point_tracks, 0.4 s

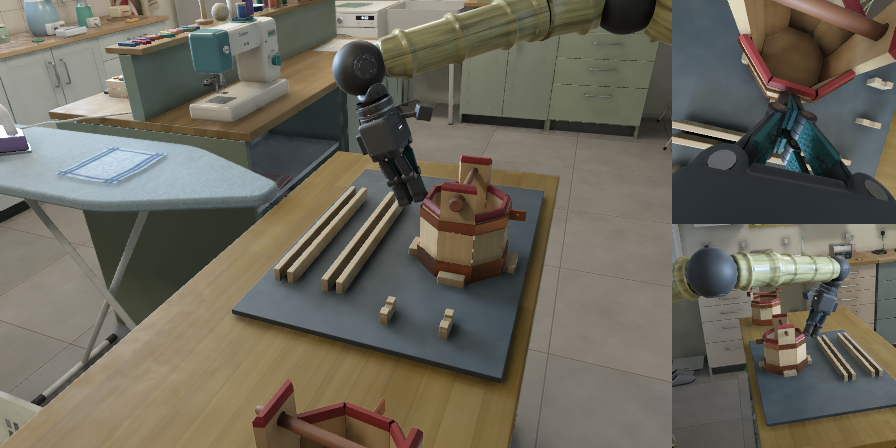R 131 -53 933, 41 87 28, -41 45 -79, 0. Camera 532, -5 -88 -48
0: (384.0, 129.8, 0.898)
1: (411.7, 190.5, 0.940)
2: (408.3, 195.1, 0.925)

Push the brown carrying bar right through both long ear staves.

0: (379.1, 115.4, 0.891)
1: (407.0, 177.1, 0.934)
2: (403.5, 181.6, 0.918)
